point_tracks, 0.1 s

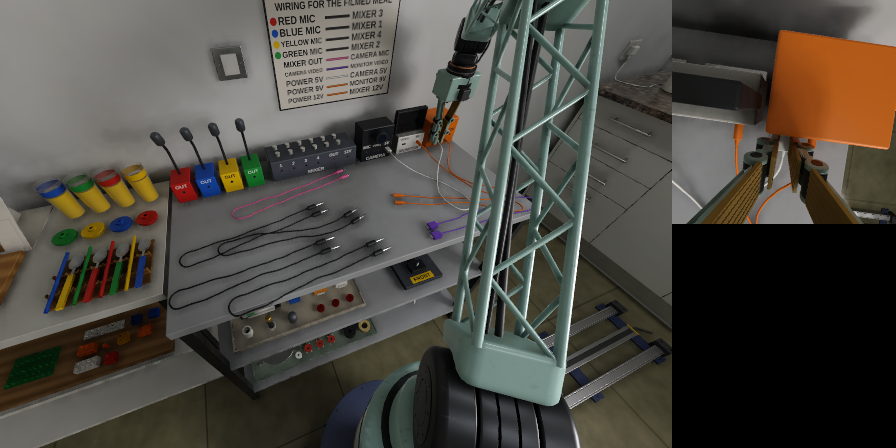R 401 -345 1057, -2 64 77, 93 -26 24, 14. Base. Head -22 47. Camera 607, 0 -68 -74
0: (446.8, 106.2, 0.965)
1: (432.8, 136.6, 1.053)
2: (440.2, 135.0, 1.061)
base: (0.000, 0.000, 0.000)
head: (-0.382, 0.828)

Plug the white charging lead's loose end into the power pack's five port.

0: (445.5, 105.5, 0.969)
1: (433.2, 135.4, 1.059)
2: (437.4, 134.4, 1.064)
base: (0.000, 0.000, -0.001)
